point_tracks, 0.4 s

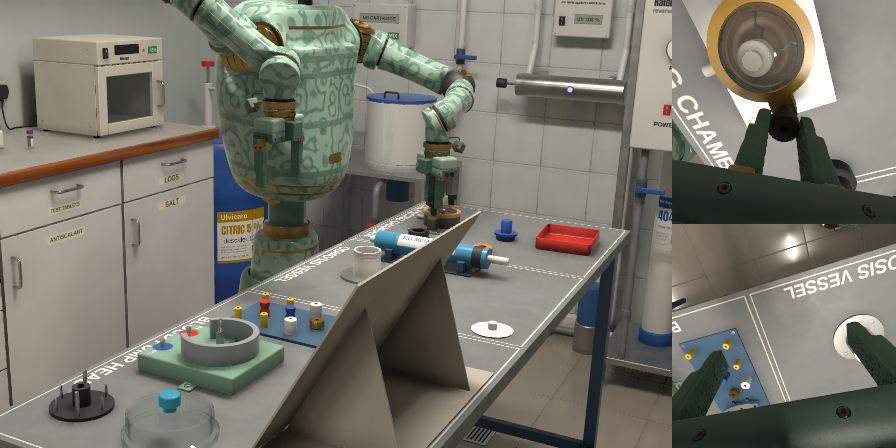R -114 -96 1802, -3 97 26, 52 -21 83, 110. L 246 -55 2255, -3 97 26, 49 24 -84, 25. Base. Camera 601, 3 -97 -26
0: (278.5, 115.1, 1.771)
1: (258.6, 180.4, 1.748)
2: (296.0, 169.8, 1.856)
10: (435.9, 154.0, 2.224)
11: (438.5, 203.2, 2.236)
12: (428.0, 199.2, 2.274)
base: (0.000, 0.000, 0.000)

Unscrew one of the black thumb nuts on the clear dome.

0: (278.3, 115.3, 1.771)
1: (258.5, 180.6, 1.748)
2: (295.9, 169.9, 1.855)
10: (436.2, 153.8, 2.222)
11: (443.4, 203.1, 2.236)
12: (423.2, 199.2, 2.270)
